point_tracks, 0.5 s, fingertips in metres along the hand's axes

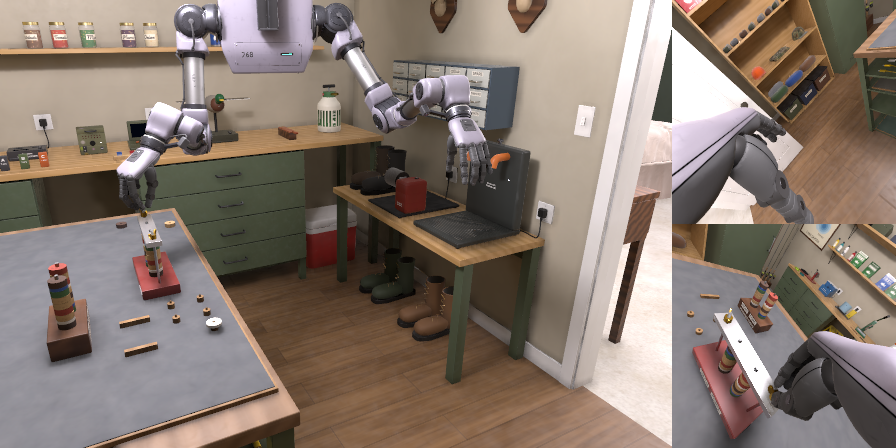R -484 -49 1233, 0 93 36, -59 29 -76, 8, tips 15 33 124, 21 53 124, 5 60 125, -11 40 60, -27 38 54. L 312 -128 1252, 0 93 36, -21 -35 91, 96, tips 15 12 123, 26 -105 124, 5 -106 125, -16 -106 122, -40 -102 103. Base. Camera 584, 0 -93 -36
0: (135.0, 156.4, 1.190)
1: (146.8, 201.9, 1.244)
2: (137.0, 204.9, 1.223)
3 thumb: (0.015, 0.033, 0.124)
4 index: (0.021, 0.053, 0.124)
5 middle: (0.005, 0.060, 0.125)
6 ring: (-0.011, 0.040, 0.060)
7 little: (-0.027, 0.038, 0.054)
10: (462.1, 125.2, 1.209)
11: (448.2, 166.9, 1.305)
12: (468.2, 178.7, 1.199)
13 thumb: (0.015, 0.012, 0.123)
14 index: (0.026, -0.105, 0.124)
15 middle: (0.005, -0.106, 0.125)
16 ring: (-0.016, -0.106, 0.122)
17 little: (-0.040, -0.102, 0.103)
base: (0.000, 0.000, 0.000)

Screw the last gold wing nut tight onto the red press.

0: (135.7, 154.1, 1.193)
1: (140.9, 198.8, 1.253)
2: (144.2, 203.3, 1.220)
3 thumb: (0.015, 0.028, 0.124)
4 index: (0.022, 0.065, 0.125)
5 middle: (0.005, 0.065, 0.125)
6 ring: (-0.011, 0.040, 0.065)
7 little: (-0.027, 0.038, 0.060)
10: (462.0, 125.3, 1.209)
11: (448.0, 167.0, 1.305)
12: (468.0, 178.8, 1.199)
